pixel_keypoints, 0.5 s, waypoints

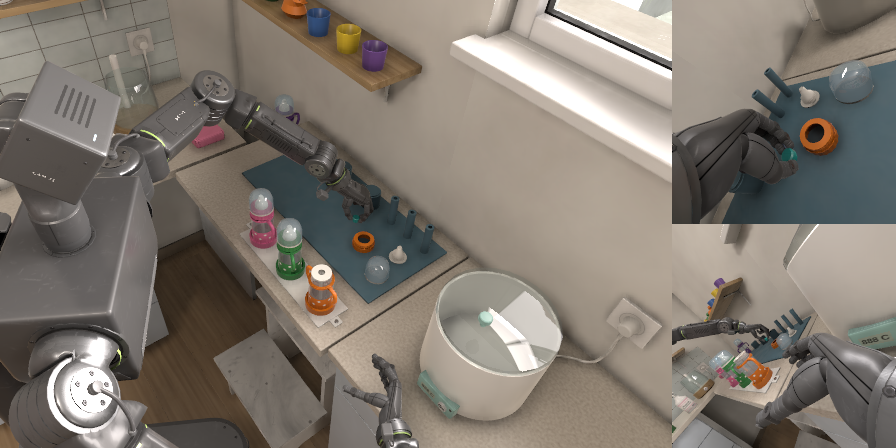R 53 298 1020, -74 -41 53, 67 -51 54, 76, tips 13 -5 105, 18 83 105, 3 84 105, -10 84 102, -24 84 88. L 52 -18 1356, -5 69 72, -100 -6 -1, 14, tips 13 -26 104, 20 -52 105, 5 -54 105, -8 -34 51, -18 -33 46. Base. Camera 1028, 5 -69 -72

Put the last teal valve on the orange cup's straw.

R575777500511745502540700499t500500500m500501500r500500500l500500500 L507462406500517412508517412t501492498i500504499m500504498r499499498l500499498 B500500500
